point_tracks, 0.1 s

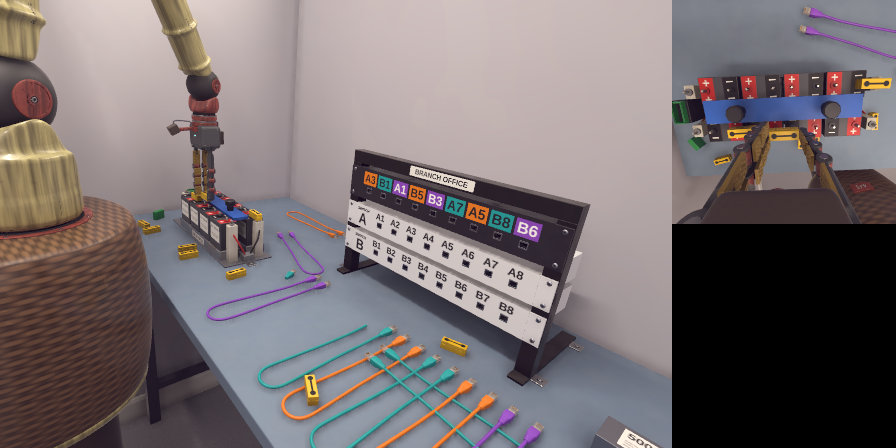R -363 -96 1059, -8 94 33, 63 31 -71, 46. Base. Camera 440, 9 -94 -33
0: (204.2, 145.8, 1.019)
1: (201.1, 186.1, 1.082)
2: (210.1, 191.8, 1.035)
base: (0.000, 0.000, 0.000)

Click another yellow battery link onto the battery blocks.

0: (204.8, 149.6, 1.023)
1: (202.3, 190.2, 1.081)
2: (209.6, 194.8, 1.043)
